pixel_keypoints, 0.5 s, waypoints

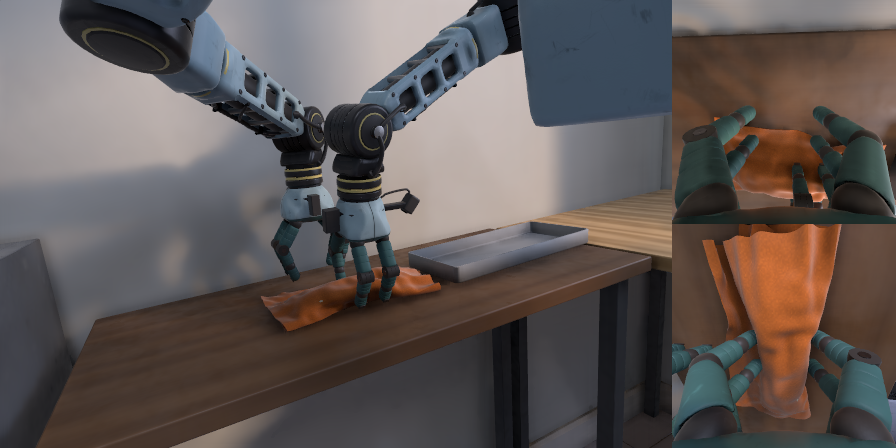R 38 89 555, 5 94 32, 38 28 -88, 49, tips 19 -33 131, 19 32 131, -19 32 131, -19 -32 131. L -38 69 638, 9 97 21, 92 -16 35, 59, tips 19 38 131, 19 -37 131, -19 -38 131, -19 39 131. Base. Camera 216, -11 -98 -18

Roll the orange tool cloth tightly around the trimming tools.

R523472500516576496535604504t500500500i500500500m500500500r500501500 L490447510514547507478558514t500493500i500507500m500507500r500493500 B500500500
